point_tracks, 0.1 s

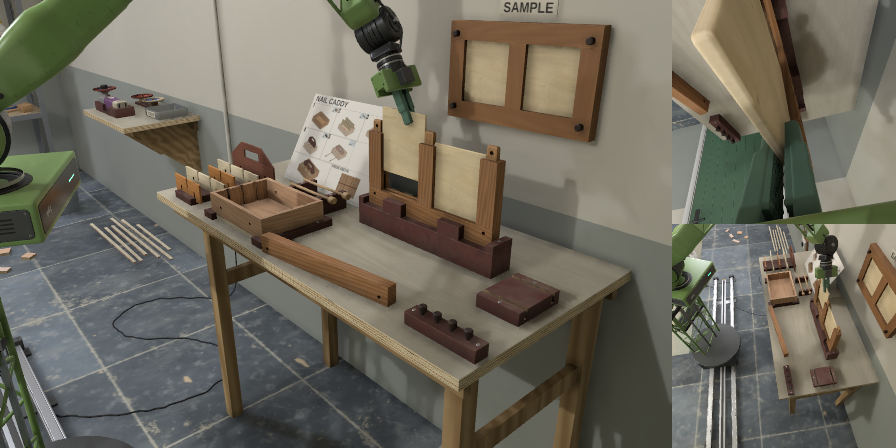R 182 -233 1360, 34 94 -2, 79 -27 56, 5. Base. Camera 609, -3 -92 -39
0: (394.4, 77.3, 1.363)
1: (407.8, 125.5, 1.353)
2: (415.2, 123.8, 1.367)
base: (0.000, 0.000, 0.000)

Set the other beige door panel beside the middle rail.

0: (394.3, 91.3, 1.376)
1: (408.3, 139.0, 1.367)
2: (414.3, 137.5, 1.378)
